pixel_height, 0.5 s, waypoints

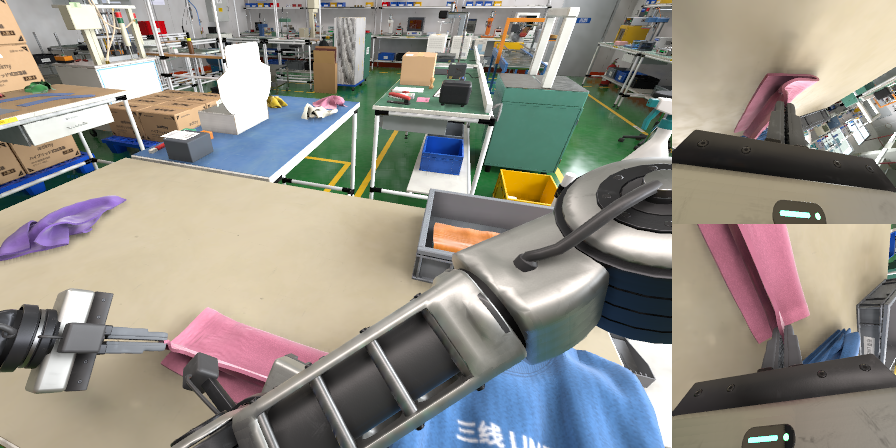R -35 397 194, 18 77 61, 37 -63 69, 3. L -259 390 270, 62 66 42, 0 -54 84, 3. Base. Head 20 34. Camera 448, 0 57 82, 100 0 0

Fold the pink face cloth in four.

R304416031507501497502 L151359034506496498497 B500500500
